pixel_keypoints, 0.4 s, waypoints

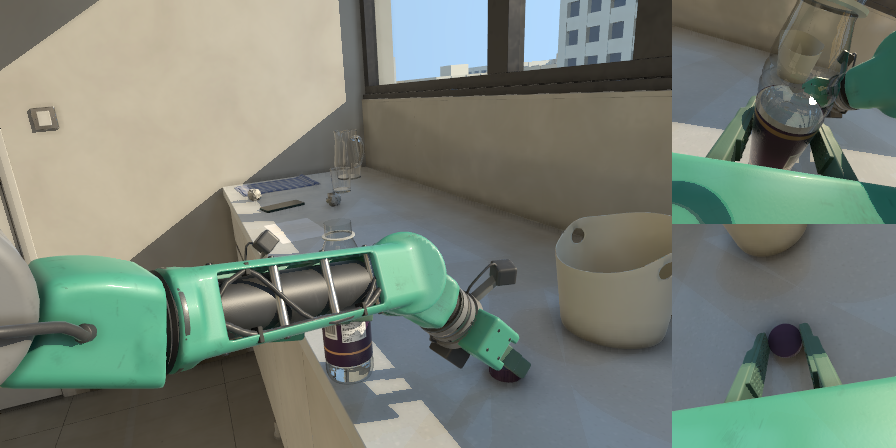R 229 182 605, 67 53 52, 49 21 -85, 39. L 32 103 610, 96 1 30, 28 25 -93, 59. Base. Camera 380, -8 -96 -28

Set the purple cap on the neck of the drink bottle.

R618556403649615417682635433 L433619499531631505514598494 B500500500
